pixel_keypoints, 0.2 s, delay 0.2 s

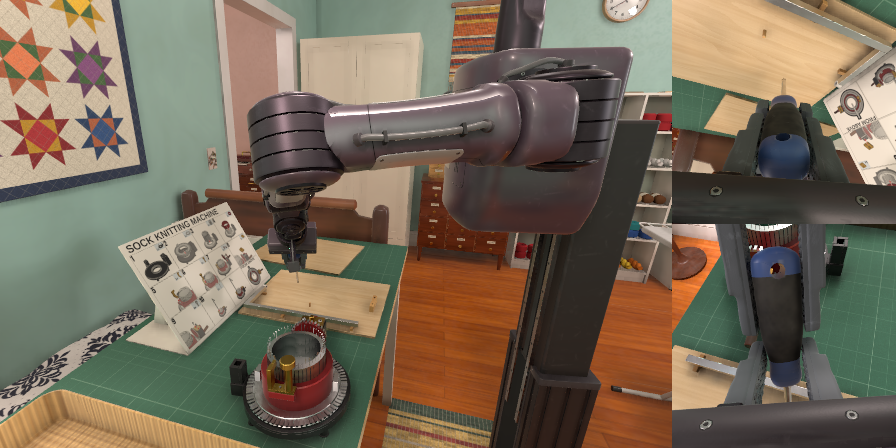R -107 106 910, 5 84 -54, -100 2 -7, 28. L -106 90 880, -5 52 85, -100 1 -6, 33. Base. Camera 560, 0 -95 -32

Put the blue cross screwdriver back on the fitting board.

R460501500462557499455558501 L456516501444551500473550502 B500500500
